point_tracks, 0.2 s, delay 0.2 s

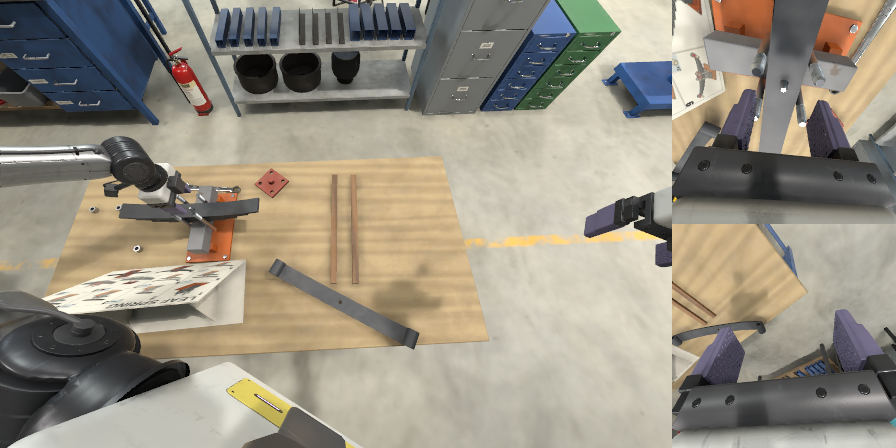R 463 24 378, 0 38 93, 89 43 -17, 94. L -424 -65 652, 1 38 93, -5 -93 37, 55. Base. Camera 1596, 0 -38 -93
0: (752.6, 203.7, 0.266)
1: (590.8, 222.6, 0.388)
2: (670.6, 254.3, 0.368)
10: (146.3, 174.3, 0.541)
11: (181.3, 187.2, 0.666)
12: (176.0, 211.7, 0.638)
base: (0.000, 0.000, 0.000)

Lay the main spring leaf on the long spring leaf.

0: (752.7, 203.6, 0.266)
1: (590.8, 222.6, 0.387)
2: (670.6, 254.3, 0.368)
10: (146.6, 174.6, 0.542)
11: (181.5, 187.4, 0.667)
12: (176.2, 211.9, 0.639)
